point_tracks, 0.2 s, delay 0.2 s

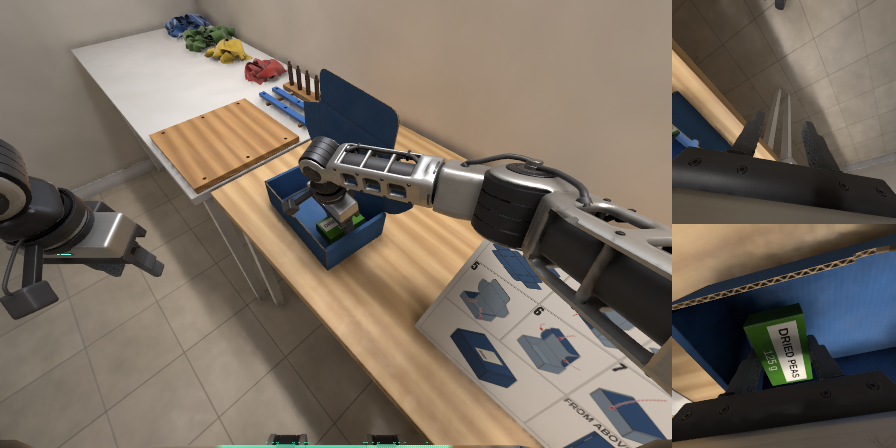R 9 -2 633, 16 51 85, -60 -63 49, 57. L -300 66 405, 0 50 87, -100 0 0, 50. Base. Head 0 52. Camera 541, 0 -62 -79
0: (329.7, 191.1, 0.531)
1: (349.3, 232.8, 0.614)
2: (329.1, 212.1, 0.652)
10: (64.1, 228.3, 0.301)
11: (110.7, 266.9, 0.405)
12: (157.5, 266.9, 0.405)
base: (0.000, 0.000, 0.000)
head: (0.000, 0.905)

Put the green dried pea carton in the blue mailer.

0: (330.0, 199.5, 0.549)
1: (350.7, 240.7, 0.629)
2: (327.7, 216.7, 0.673)
10: (64.4, 228.3, 0.301)
11: (111.0, 266.9, 0.405)
12: (157.7, 266.9, 0.405)
